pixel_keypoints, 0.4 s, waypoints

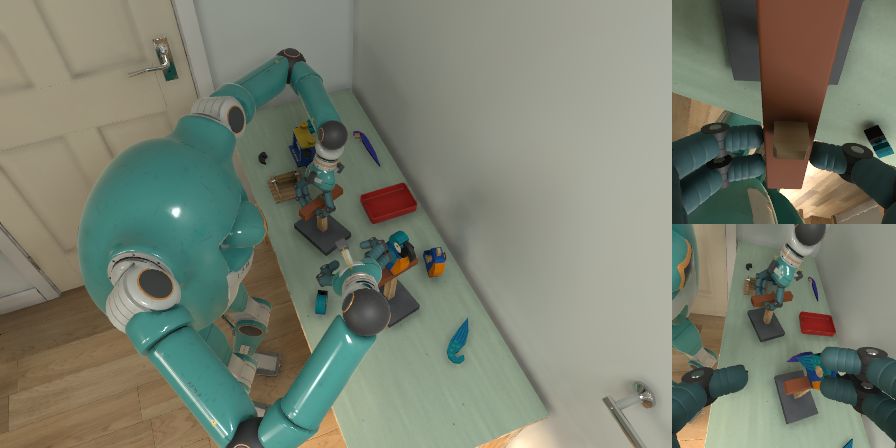R 28 62 1015, -8 -31 95, 90 -42 -6, 49, tips 0 -34 131, 12 33 132, -12 33 132. L -67 -38 1414, -25 76 60, 68 58 -45, 28, tips 0 25 129, 12 -21 130, -12 -20 130. Base. Camera 1249, -1 -60 -80

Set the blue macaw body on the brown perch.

R520584499496558499531534499t500500501i500501500m500501500 L486417494482481493469463496t500504500i500493500m500493500 B500500500
